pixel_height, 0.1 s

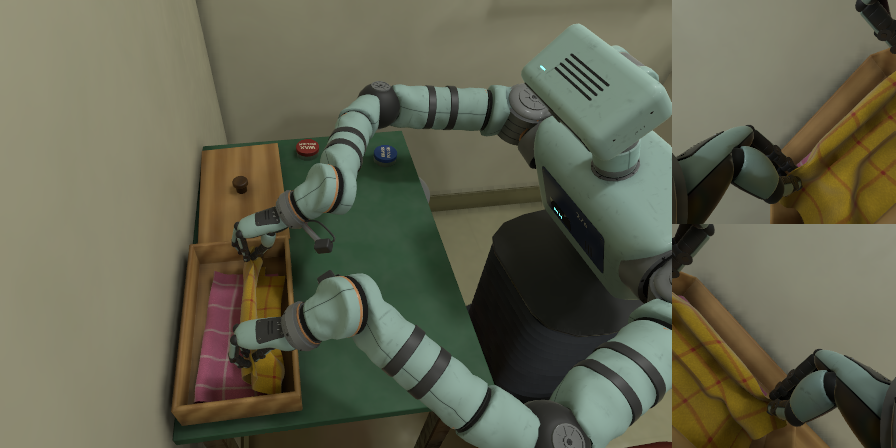R -158 640 492, -34 94 -4, -93 -34 -12, 0, tips 11 27 104, 17 38 104, 5 38 105. L -134 640 302, -33 94 -4, 94 33 12, 0, tips 13 -26 104, 19 -37 104, 3 -36 104. Base. Camera 723, 0 75 66, 100 0 0

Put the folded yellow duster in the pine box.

R233263062500500501500t503518494i499489495m500496498 L231363061500500501500t502484495i497511495m501505497 B500500500
